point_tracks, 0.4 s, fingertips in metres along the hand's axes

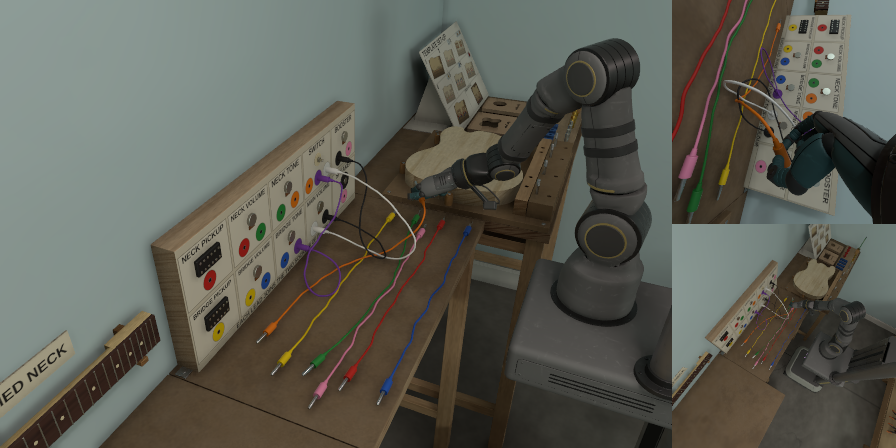R 186 -61 1335, -31 22 92, -93 11 -34, 4, tips 15 26 91, 16 47 92, 5 38 53. Base. Camera 797, -2 -84 -53
0: (442.5, 180.9, 1.224)
1: (421.7, 195.6, 1.339)
2: (412.5, 196.6, 1.331)
3 thumb: (0.015, 0.026, 0.091)
4 index: (0.016, 0.047, 0.092)
5 middle: (0.005, 0.038, 0.053)
base: (0.000, 0.000, 0.000)

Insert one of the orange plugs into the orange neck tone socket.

0: (420.8, 182.9, 1.158)
1: (394.1, 205.8, 1.262)
2: (387.4, 208.8, 1.252)
3 thumb: (0.017, 0.043, 0.081)
4 index: (0.019, 0.031, 0.082)
